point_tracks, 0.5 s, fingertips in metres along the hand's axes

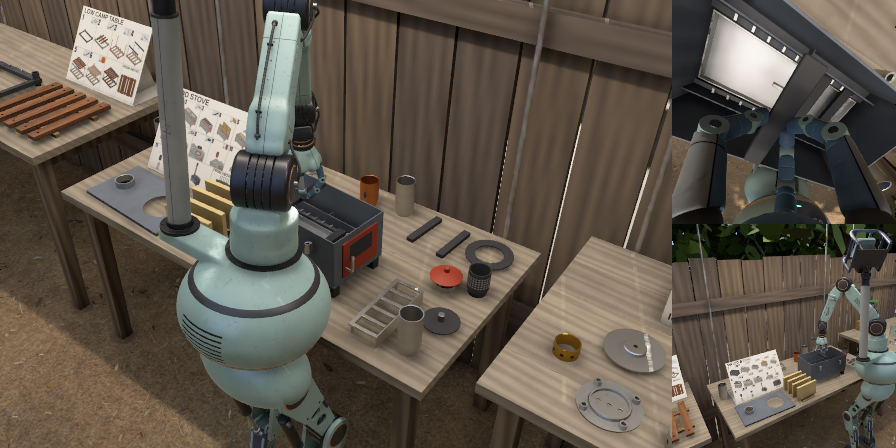R -80 -83 1890, 5 81 58, 75 36 -56, 14, tips 0 -27 146, 6 8 143, -5 8 142. Base. Camera 1902, 0 -81 -58
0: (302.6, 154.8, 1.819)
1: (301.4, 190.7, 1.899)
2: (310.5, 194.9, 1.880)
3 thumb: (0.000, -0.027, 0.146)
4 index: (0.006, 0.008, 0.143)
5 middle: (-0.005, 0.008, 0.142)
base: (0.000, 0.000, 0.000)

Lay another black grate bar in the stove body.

0: (292.1, 176.4, 1.889)
1: (292.8, 210.9, 1.965)
2: (297.8, 213.5, 1.954)
3 thumb: (0.000, -0.003, 0.135)
4 index: (-0.012, -0.007, 0.127)
5 middle: (0.012, -0.007, 0.127)
